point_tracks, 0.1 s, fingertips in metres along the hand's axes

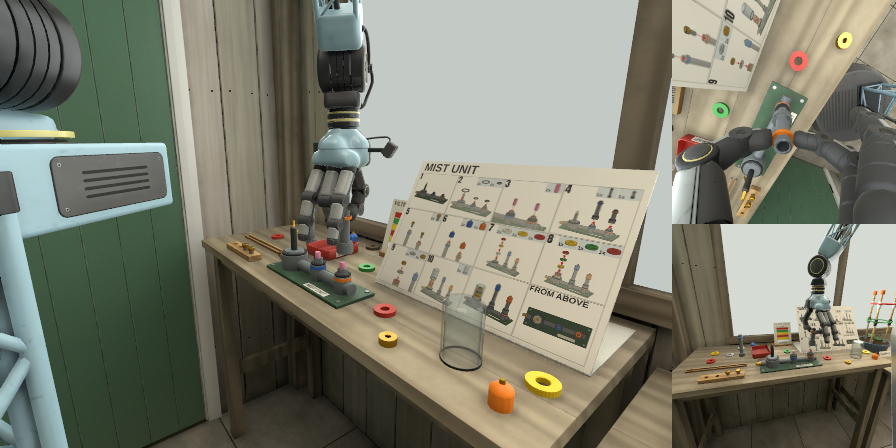R 17 -5 699, 2 97 23, -50 21 -84, 22, tips 0 -25 157, 30 96 176, 0 20 160, -30 95 176. Camera 312, -1 -97 -23
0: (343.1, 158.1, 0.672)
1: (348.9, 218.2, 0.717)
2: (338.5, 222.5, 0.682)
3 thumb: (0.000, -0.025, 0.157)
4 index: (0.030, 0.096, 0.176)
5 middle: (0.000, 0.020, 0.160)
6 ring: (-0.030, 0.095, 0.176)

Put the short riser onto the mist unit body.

0: (340.9, 159.3, 0.678)
1: (344.4, 219.5, 0.718)
2: (337.7, 222.3, 0.695)
3 thumb: (0.000, -0.015, 0.152)
4 index: (0.030, 0.095, 0.176)
5 middle: (0.000, 0.002, 0.151)
6 ring: (-0.030, 0.096, 0.176)
